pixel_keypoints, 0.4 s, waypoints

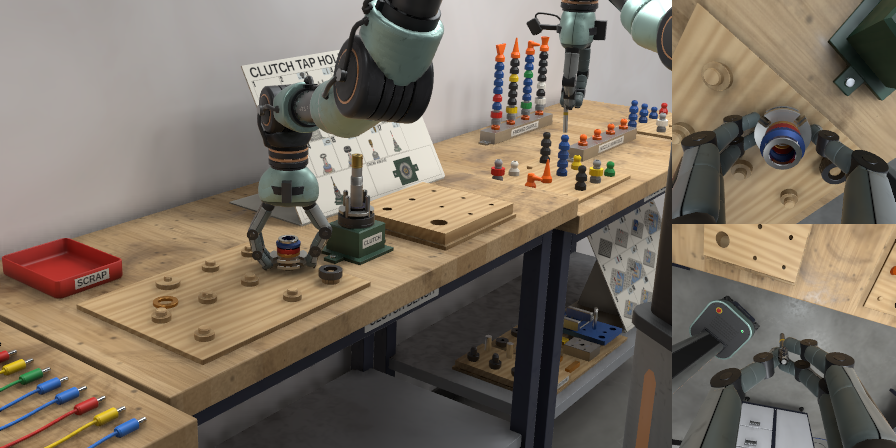R 395 -210 1637, -1 94 34, 37 -31 88, 0, tips 0 -8 145, 12 8 147, -12 0 145. L -72 52 1503, -1 95 33, 100 2 -3, 50, tips 0 34 145, 12 -33 147, -12 -34 147. Base. Camera 567, 1 -94 -33

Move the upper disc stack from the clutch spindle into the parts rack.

R739205500t500507497i500490495m500498499 L452435500476547499428546500t500503500i500497500m500497500 B500500500
